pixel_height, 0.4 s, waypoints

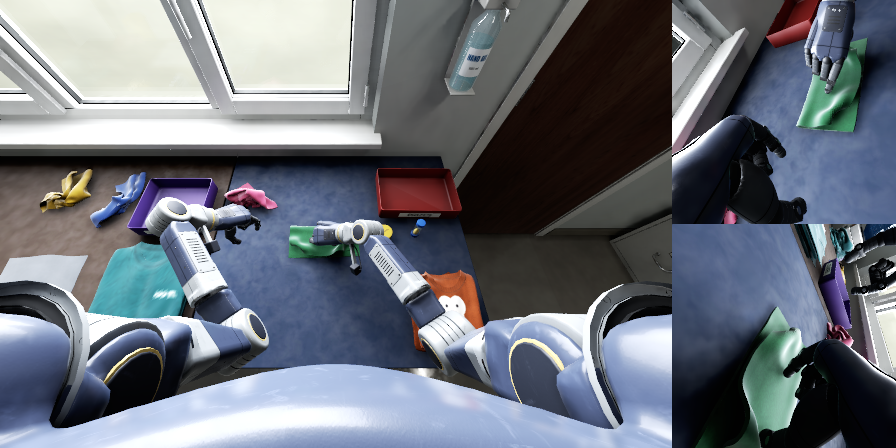R -37 754 369, -3 90 43, -100 -3 -2, 44, tips 15 6 124, 15 86 125, 6 43 74, -10 41 66, -22 39 59. L -270 655 338, 0 100 -1, -72 0 -69, 33, tips 15 -14 124, 15 -80 125, 6 -43 74, -10 -40 66, -21 -39 59. Base. Head 0 60. Camera 777, 0 87 50, 100 0 0

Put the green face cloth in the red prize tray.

R324239017501499500499t500500500i500500500m500500500r500500500l500500500 L247233122500500500501t500500500i500500500m500500500r500500500l500500499
